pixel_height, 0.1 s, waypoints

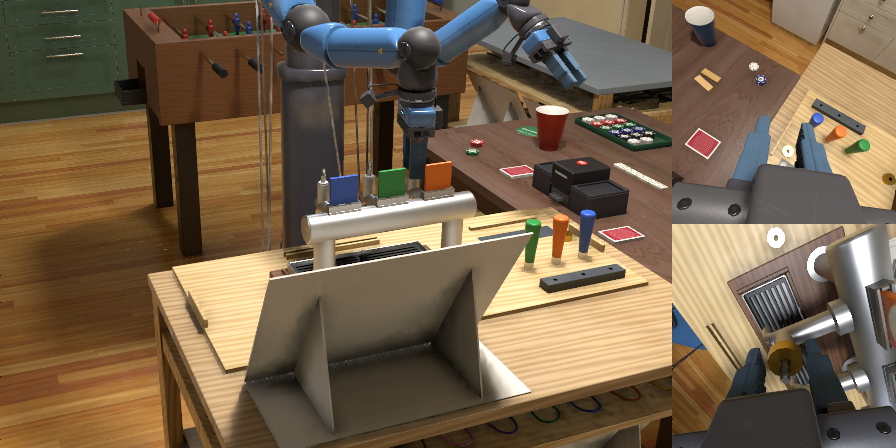R 149 593 1575, 0 100 0, 15 0 -99, 40. L 500 496 1843, 54 64 -55, -71 0 -70, 28. Base. Camera 838, 0 41 91, 100 -1 0

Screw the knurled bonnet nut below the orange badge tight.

R413166246500449500500 L573079342 B500500500
